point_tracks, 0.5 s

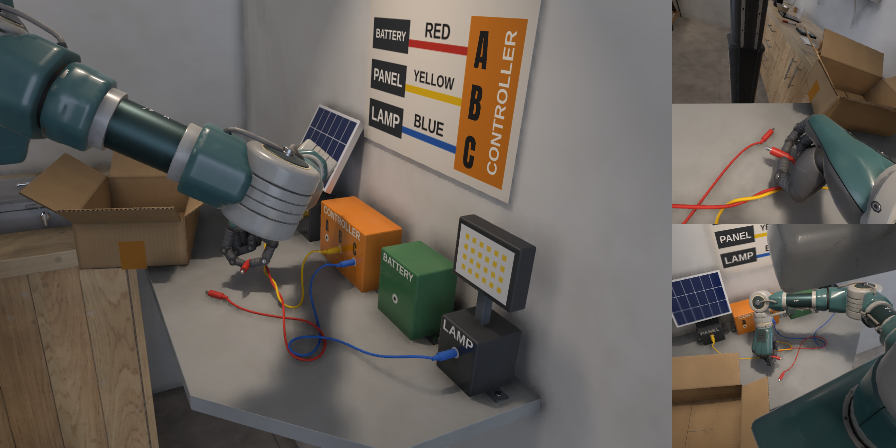R -161 82 978, -6 99 11, -98 -8 16, 0, tips 17 36 105, 19 56 108, 6 45 62, -10 42 56, -22 42 51. Base. Camera 1410, 3 -92 -38
0: (249.1, 202.6, 0.965)
1: (251.5, 268.9, 0.976)
2: (240.9, 267.9, 0.980)
3: (0.017, 0.036, 0.105)
4: (0.019, 0.056, 0.108)
5: (0.006, 0.045, 0.062)
6: (-0.010, 0.042, 0.056)
7: (-0.022, 0.042, 0.051)
base: (0.000, 0.000, 0.000)

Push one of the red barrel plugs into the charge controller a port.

0: (267.3, 194.3, 0.998)
1: (281.8, 255.8, 1.022)
2: (271.7, 257.9, 1.014)
3: (0.021, 0.054, 0.094)
4: (0.023, 0.038, 0.095)
6: (-0.011, 0.042, 0.057)
